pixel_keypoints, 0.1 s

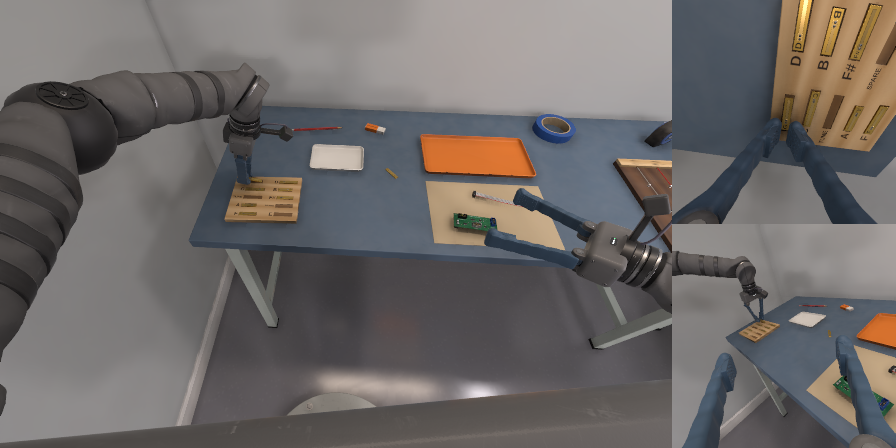R 300 -13 539, -75 -40 52, 65 -52 55, 124. L -239 -125 812, -24 56 80, -6 81 -58, 8. Camera 617, 0 -59 -81

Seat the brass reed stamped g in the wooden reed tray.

L410377503408433506410425500
